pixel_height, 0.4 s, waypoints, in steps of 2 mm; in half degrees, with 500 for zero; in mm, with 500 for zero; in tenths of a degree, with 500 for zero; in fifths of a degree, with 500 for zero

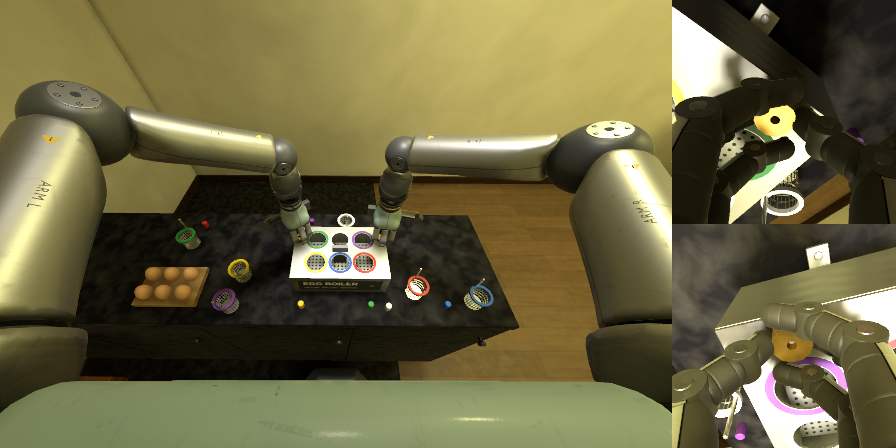R 150 600 419, 1 100 0, -18 0 -98, 20, tips 0 -14 143, 23 -4 139, 0 23 148, -23 -2 139. L -123 600 422, 1 100 0, -55 1 84, 19, tips 0 13 143, 23 2 139, 0 -24 148, -23 2 140. Base. Head 0 52. Camera 1612, 0 79 62, 100 0 0

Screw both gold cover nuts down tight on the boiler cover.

R381236506501582501485t500528484i500500500m500470488r500500500 L297236506500583500485t500472484i500500500m500530488r500500500 B500500500 E500500
